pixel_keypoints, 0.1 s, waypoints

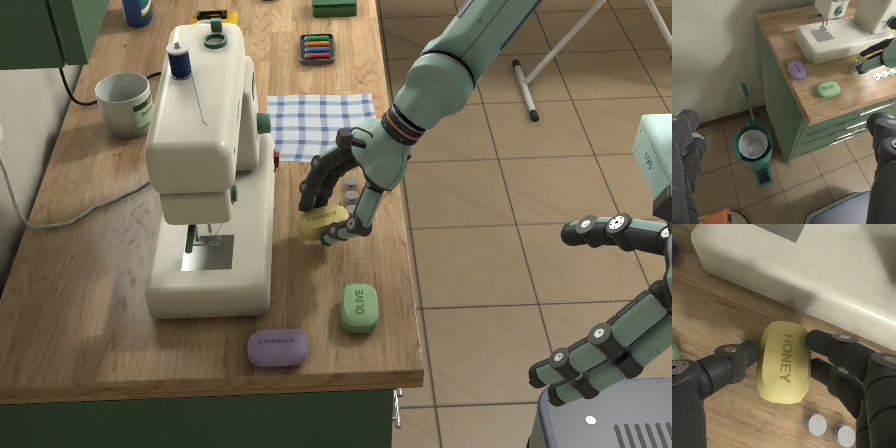R -19 -10 1243, -58 67 46, -34 -72 61, 43, tips 0 -34 176, 15 29 177, -15 34 178. L 225 75 805, -68 31 66, 28 -72 63, 152, tips 0 92 177, 15 -91 178, -15 -91 178. Camera 891, -3 -73 -68

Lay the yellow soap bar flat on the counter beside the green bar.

R538396500503508494484476485t500509498i500496499m500490498 L849563500740517500722726500
